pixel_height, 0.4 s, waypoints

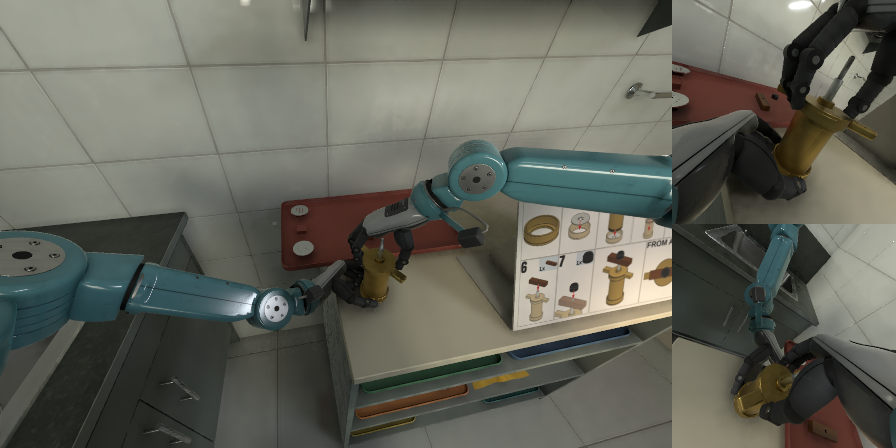R 83 350 310, 0 100 0, -97 0 26, 57, tips 16 11 125, 24 83 125, 6 84 125. L 77 444 311, 90 42 -8, -9 0 -100, 34, tips 15 -13 124, 15 -81 125, 6 -44 65. Base. Head -10 40. Camera 455, 0 64 77, 100 0 0

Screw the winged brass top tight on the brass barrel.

R378262097500508500485t503533493i499482498m499485497 L371288011500500500485t503468493i504533492m500500498
